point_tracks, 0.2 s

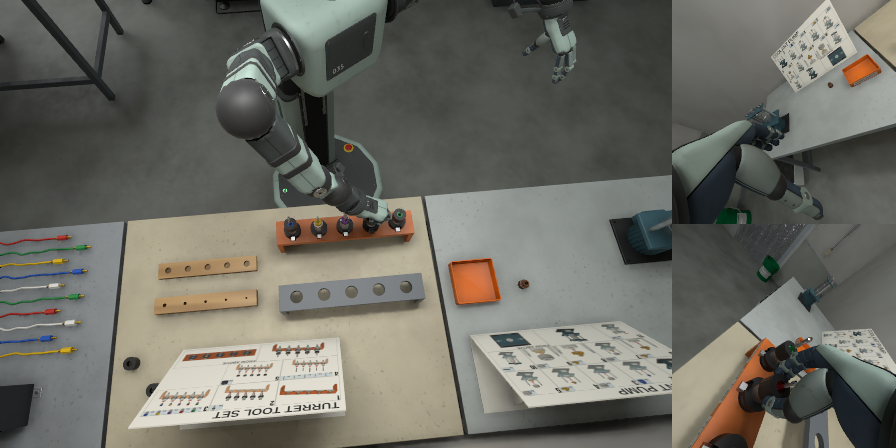R 96 -20 1004, 0 33 94, 100 7 -3, 27, tips 12 19 104, 20 58 105, 6 59 106, -9 34 51. L 490 -378 912, 0 34 94, -61 -75 27, 81, tips 13 10 103, 18 -89 104, 3 -89 105, -11 -90 102. Base. Camera 1087, 0 -34 -94
0: (376.1, 197.2, 0.891)
1: (362.7, 214.7, 1.005)
2: (380.6, 215.9, 1.003)
3: (0.012, 0.019, 0.104)
4: (0.020, 0.058, 0.105)
5: (0.006, 0.059, 0.106)
6: (-0.009, 0.034, 0.051)
10: (569.6, 22.4, 0.799)
11: (525.1, 51.0, 0.926)
12: (556.7, 77.9, 0.899)
13: (0.013, 0.010, 0.103)
14: (0.018, -0.089, 0.104)
15: (0.003, -0.089, 0.105)
16: (-0.011, -0.090, 0.102)
base: (0.000, 0.000, 0.000)

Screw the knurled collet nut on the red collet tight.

0: (376.3, 196.6, 0.892)
1: (366.2, 212.4, 1.007)
2: (377.0, 217.6, 1.002)
3: (0.014, 0.035, 0.100)
4: (0.019, 0.050, 0.103)
5: (0.004, 0.048, 0.102)
6: (-0.009, 0.035, 0.049)
10: (569.7, 22.3, 0.799)
11: (525.1, 50.9, 0.926)
12: (556.7, 77.8, 0.899)
